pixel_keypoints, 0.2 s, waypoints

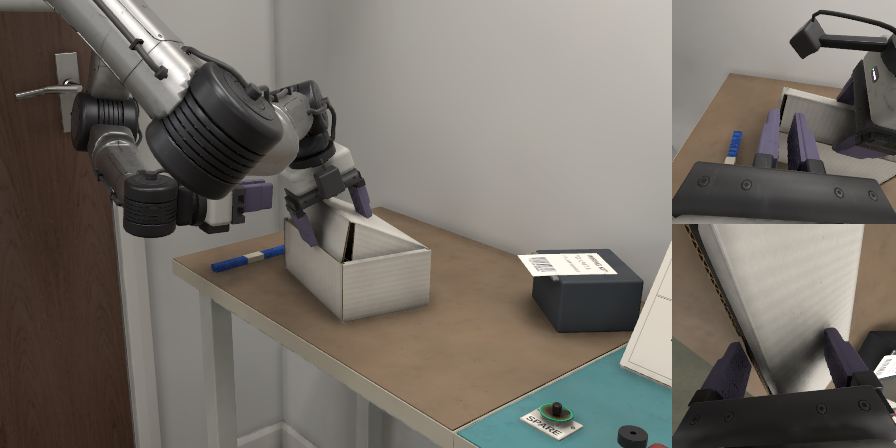R -1 -5 1146, 30 85 44, 86 -44 26, 81. L -113 -45 1190, 82 -11 56, 57 28 -78, 13. Base. Camera 480, 0 -95 -32

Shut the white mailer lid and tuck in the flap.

R478383505464515498523483502 L350465500 B500500500
